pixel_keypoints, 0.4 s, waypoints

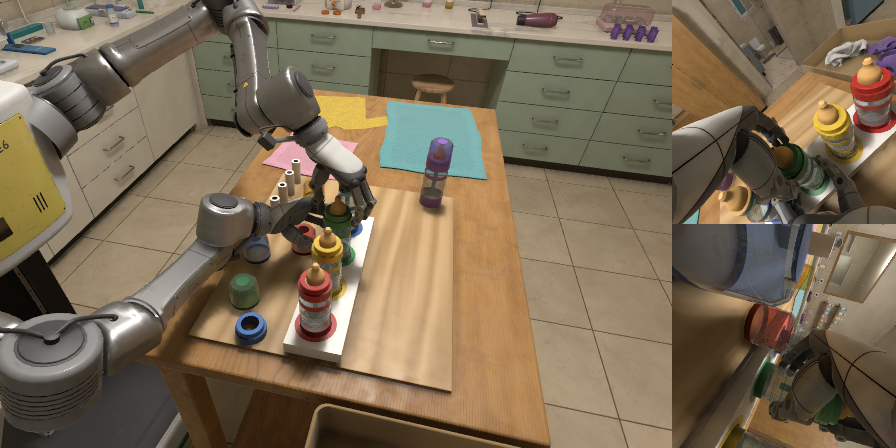R -2 35 845, 87 49 5, 30 -61 74, 48, tips 13 18 134, 25 82 136, 6 82 135, -10 81 131. L 5 -22 797, -3 77 64, -92 -27 28, 58, tips 13 -14 134, 25 -88 136, 7 -88 136, -11 -43 71. Base. Camera 1499, 2 -77 -64

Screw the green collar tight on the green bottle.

R446480500494537507502512494t495523495i499488498m500491498r500496499 L504401500485489469518475529t500500500m500500500r500500500 B500500500
